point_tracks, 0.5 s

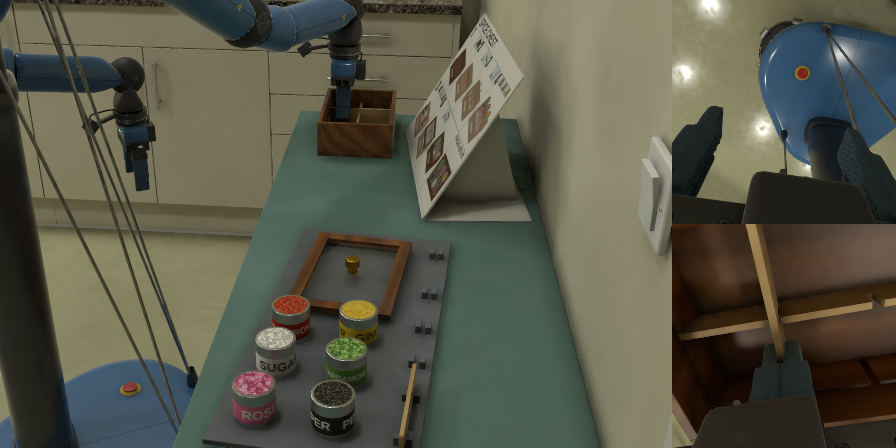R 16 -244 1873, -2 89 46, -9 46 -88, 4. L -430 -105 1864, -1 89 46, 40 42 -81, 94. Base. Camera 1542, 1 -89 -46
0: (343.5, 56.9, 1.818)
1: (342.8, 108.8, 1.884)
2: (341.9, 112.6, 1.863)
10: (130.3, 122.3, 1.809)
11: (141.8, 184.8, 1.818)
12: (130.7, 164.8, 1.911)
base: (0.000, 0.000, 0.000)

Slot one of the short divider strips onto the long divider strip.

0: (343.5, 61.9, 1.823)
1: (342.7, 113.9, 1.887)
2: (342.0, 117.1, 1.870)
10: (130.4, 122.3, 1.809)
11: (141.8, 184.8, 1.818)
12: (130.7, 164.8, 1.911)
